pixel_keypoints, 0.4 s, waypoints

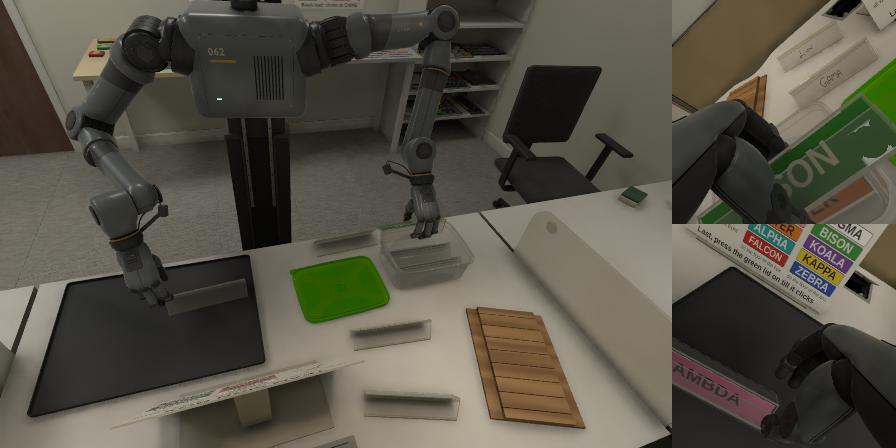R -413 152 868, 4 54 84, 32 79 -53, 39, tips 17 19 124, 26 75 125, 6 75 124, -13 40 66. L 219 24 1006, -7 74 67, -27 -66 70, 45, tips 17 7 123, 24 -54 122, 6 -54 120, -13 -53 117. Base. Camera 814, 7 -73 -68

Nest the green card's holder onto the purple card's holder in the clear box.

R304559500328575502330611498t500500500i500500500m500500500r500501500 L600456515585497509593514520t500488502i500505498m500504498r500503499 B500500500
